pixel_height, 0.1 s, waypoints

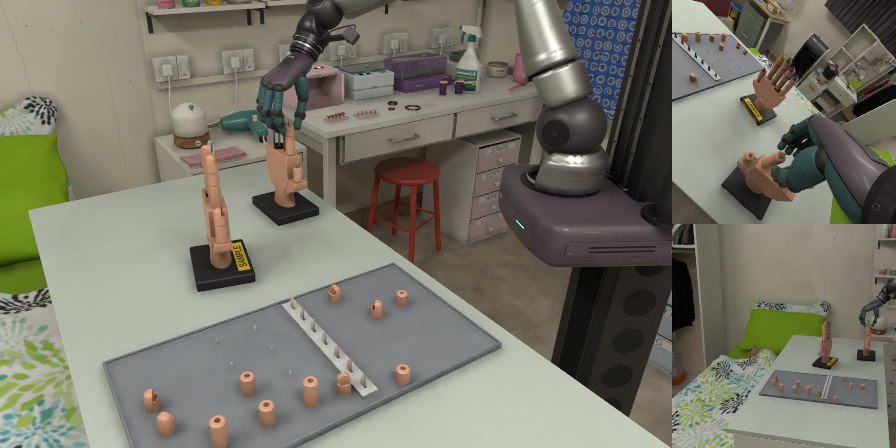R -94 328 1055, -1 100 -4, -71 -3 -70, 26, tips 15 26 125, 21 67 125, 4 67 125, -12 67 122, -28 69 109. Base. Camera 528, 0 46 89, 100 0 0

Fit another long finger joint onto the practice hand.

R286108236501500500501t500500500i500500500m500501501r500500500l500499500 B500500500
